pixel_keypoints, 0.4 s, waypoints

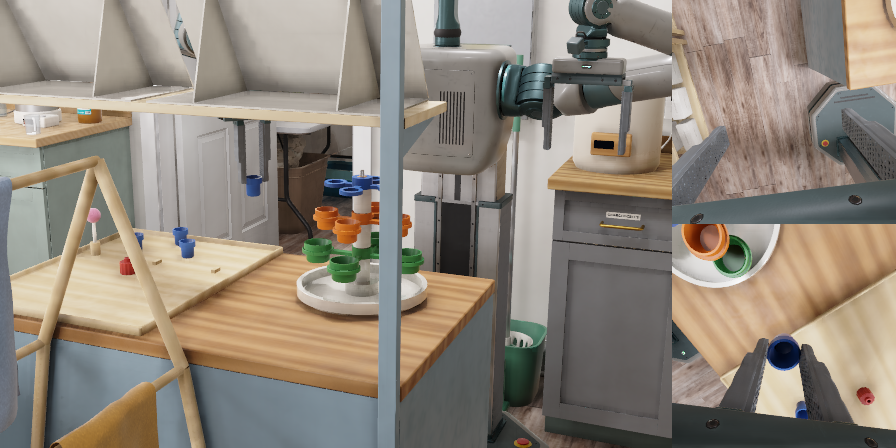R -168 -97 1886, 0 96 27, -91 11 -41, 35. L 474 -150 1784, 1 97 26, -91 -10 40, 128. Base. Camera 618, 0 -97 -26

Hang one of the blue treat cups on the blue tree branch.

R492290460498382457488383464 L749288500 B500500500
